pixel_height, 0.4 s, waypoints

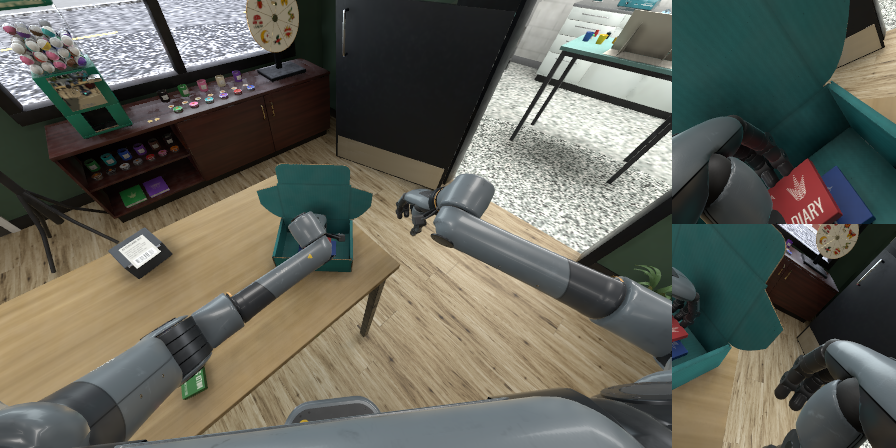R 196 514 430, -1 100 2, -28 -2 96, 45, tips 17 16 124, 26 78 125, 6 78 125, -15 78 121. L -52 676 495, 0 100 3, -4 3 -100, 53, tips 17 -7 123, 26 -76 125, 6 -76 125, -15 -75 121. Base. Head -6 50. Camera 736, 0 77 64, 100 0 0

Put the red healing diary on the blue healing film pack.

R408221222500500500501t500500500i501500500m500500500r500500500 L320242034500500500485t502478498i499512498m500507498r500501500 B500500500
